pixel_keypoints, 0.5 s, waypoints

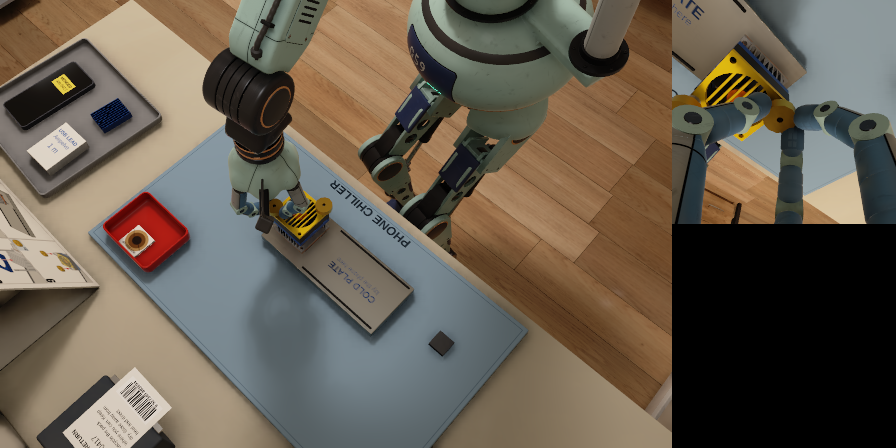R -91 -27 888, 1 46 89, -90 -38 21, 17, tips 0 -19 147, 8 12 144, -9 13 146. Base. Camera 888, -1 -46 -89

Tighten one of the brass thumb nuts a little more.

R428401500454481498420460502t500489499i512505501m487506500 B500500500
